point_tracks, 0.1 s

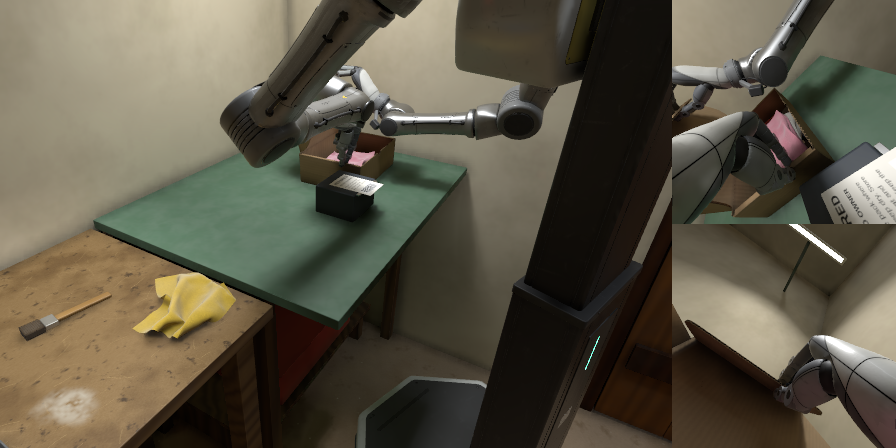R -16 -415 1331, -89 -10 44, -12 -89 -44, 0, tips 18 47 133, 21 61 136, 6 62 136, -12 60 132. L 21 -172 1216, -15 82 56, -46 44 -77, 0, tips 17 -41 134, 19 -59 135, 7 -48 71, -11 -46 63. Base. Camera 1350, 3 -87 -50
0: (366.9, 81.3, 1.278)
1: (330.0, 86.2, 1.335)
2: (329.1, 79.3, 1.326)
3: (0.018, 0.047, 0.133)
4: (0.021, 0.061, 0.136)
5: (0.006, 0.062, 0.136)
6: (-0.012, 0.060, 0.132)
10: (350.4, 117.3, 1.149)
11: (341.1, 160.6, 1.208)
12: (344.4, 158.2, 1.223)
13: (0.017, -0.041, 0.134)
14: (0.019, -0.059, 0.135)
15: (0.007, -0.048, 0.071)
16: (-0.011, -0.046, 0.063)
base: (0.000, 0.000, 0.000)

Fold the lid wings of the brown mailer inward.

0: (366.2, 86.3, 1.286)
1: (329.5, 91.3, 1.344)
2: (328.7, 84.4, 1.335)
3: (0.022, 0.081, 0.115)
4: (0.021, 0.038, 0.125)
5: (0.005, 0.046, 0.130)
6: (-0.012, 0.054, 0.130)
10: (350.5, 118.5, 1.151)
11: (341.3, 161.7, 1.210)
12: (344.6, 159.3, 1.225)
13: (0.018, -0.064, 0.125)
14: (0.022, -0.036, 0.124)
